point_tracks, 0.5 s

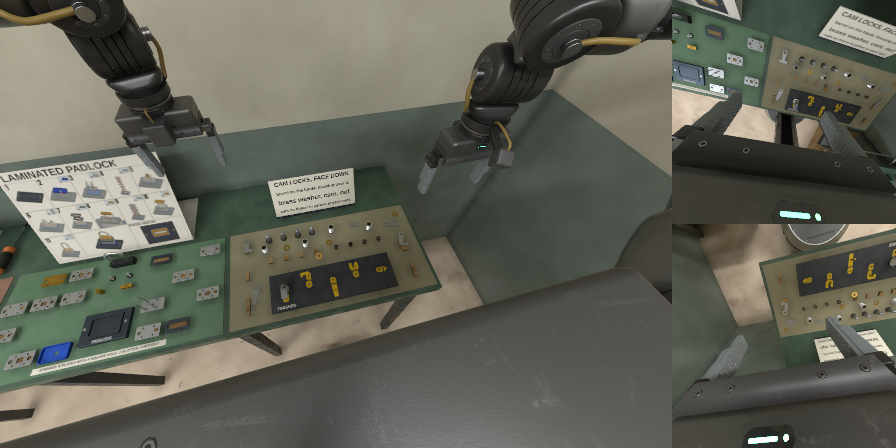R 236 -89 508, 0 55 83, -97 21 -14, 110. L -288 -119 489, 0 56 83, 97 -21 14, 110. Head -14 56. Camera 746, 0 -55 -83
0: (476.8, 129.5, 0.408)
1: (476.9, 174.4, 0.517)
2: (420.0, 186.0, 0.499)
10: (153.1, 105.4, 0.389)
11: (223.9, 157.4, 0.498)
12: (155.3, 168.7, 0.480)
head: (-0.253, 0.983)

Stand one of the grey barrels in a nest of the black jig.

0: (464.5, 126.9, 0.411)
1: (466.5, 171.2, 0.522)
2: (410.8, 184.4, 0.501)
10: (136.7, 110.4, 0.380)
11: (212.5, 161.3, 0.490)
12: (141.9, 174.9, 0.470)
